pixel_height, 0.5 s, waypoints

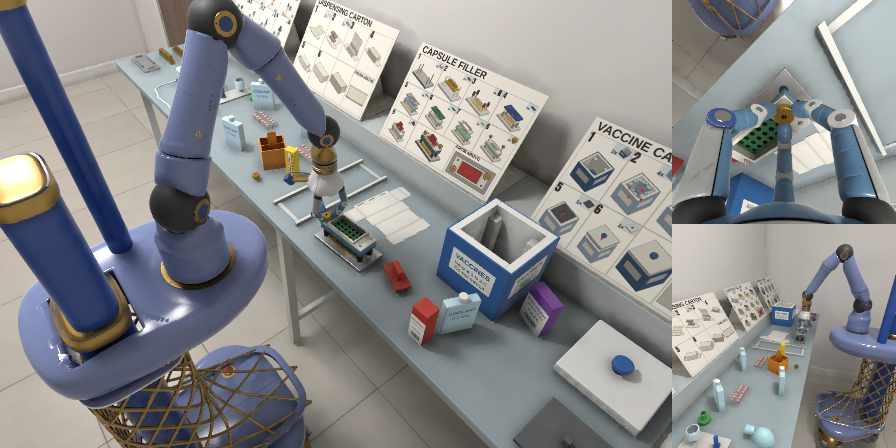R -25 811 882, 1 100 1, 50 -1 86, 20, tips 0 -18 145, 16 9 146, -14 9 146. Base. Camera 906, 0 69 72, 100 0 0

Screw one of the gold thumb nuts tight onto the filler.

R325214088500525501482t500523487i468483477m530481476 B500500500
